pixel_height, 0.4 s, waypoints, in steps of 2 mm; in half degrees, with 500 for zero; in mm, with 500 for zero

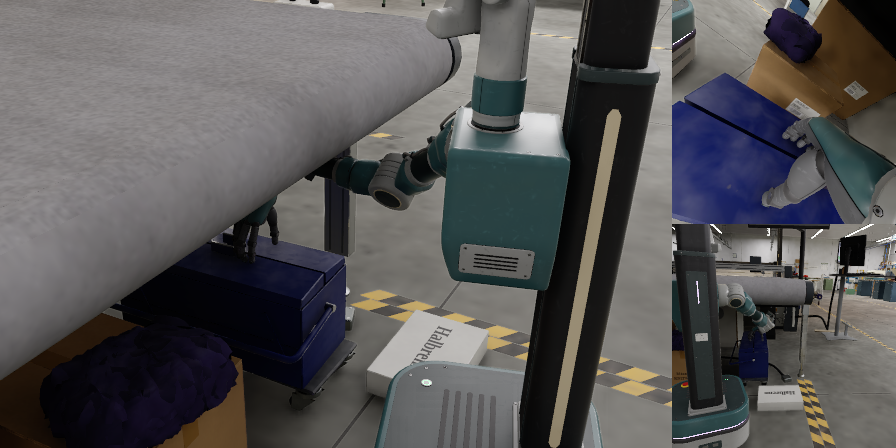R -164 831 1518, 4 100 -2, -52 0 -86, 87, tips 15 -3 125, 21 96 125, 4 102 124, -12 97 122, -27 87 109. Camera 1170, 0 45 89, 100 -1 0

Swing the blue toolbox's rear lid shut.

R266238186502498498509t500491498i500509499m499497504r500509500l497532481
